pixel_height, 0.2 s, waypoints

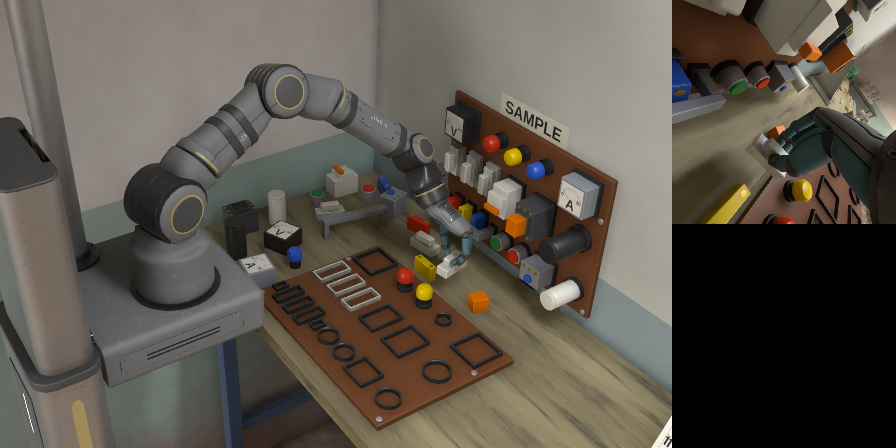R 228 1003 1383, -1 100 -1, 72 0 -69, 10, tips 13 27 104, 17 50 105, 3 50 105. Base. Camera 1081, 0 56 83, 100 0 0

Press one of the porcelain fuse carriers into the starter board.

R427247108500508500490t502514495i500490496m500496498 B500500500
